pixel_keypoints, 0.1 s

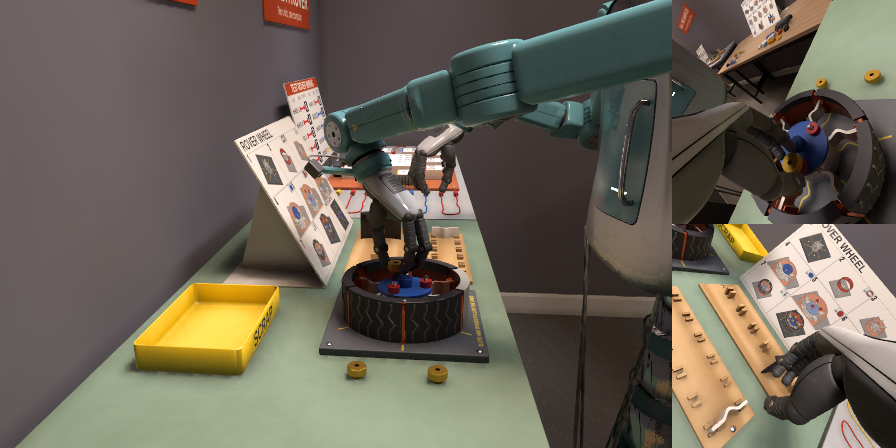R 212 -79 1273, 2 96 28, -98 8 -20, 24, tips 15 27 124, 24 66 125, 6 66 125. L 94 58 911, 3 96 28, -72 -18 67, 28, tips 15 -25 124, 24 -68 125, 6 -68 125. Base. Camera 387, -2 -96 -27

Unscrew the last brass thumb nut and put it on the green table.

R597361500606443500585445499t500500500i500500500m500500500 L559441499546549501571560496t500500500i500500500m500500500 B500500500
